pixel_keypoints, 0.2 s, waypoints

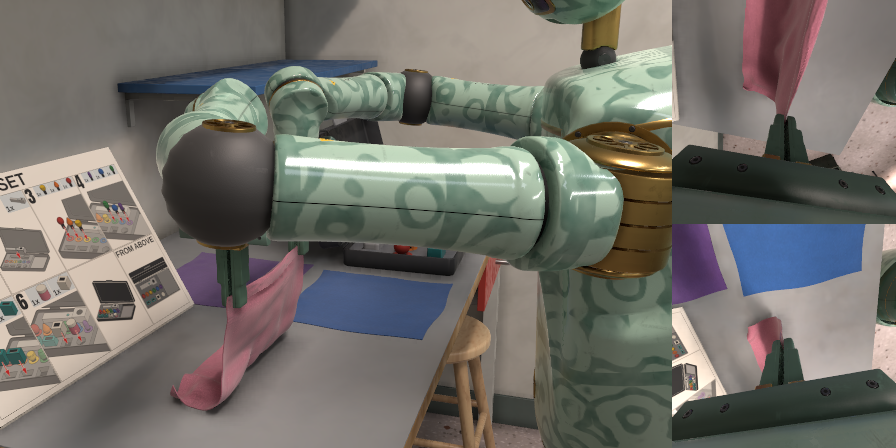R -55 31 1058, 0 96 28, 95 9 -30, 3. L -121 85 867, 1 96 27, 95 8 -31, 3. Base. Camera 469, -1 -96 -27

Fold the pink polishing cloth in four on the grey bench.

R472426499465546500483548498 L409480499423628498402623499 B500500500
